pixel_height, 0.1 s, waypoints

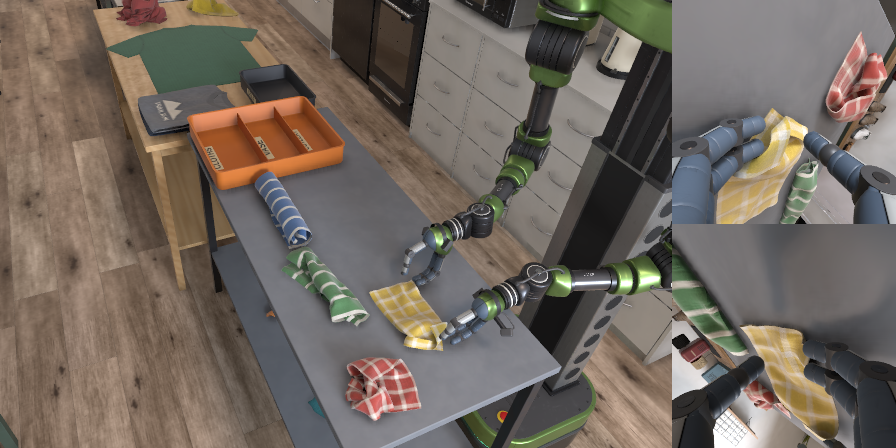R 261 1043 1010, -56 68 -47, 75 66 6, 34, tips 0 -26 146, 12 25 147, -12 25 147. L 329 1041 812, -68 70 -21, -56 -68 -47, 34, tips 0 26 146, 12 -25 147, -12 -25 147. Base. Camera 1083, 4 65 76, 100 -5 0

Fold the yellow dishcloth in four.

R414268051504499495512t500494500i500506500m500506500 L455331053502500494511t500506500i500494500m500494500 B500500500
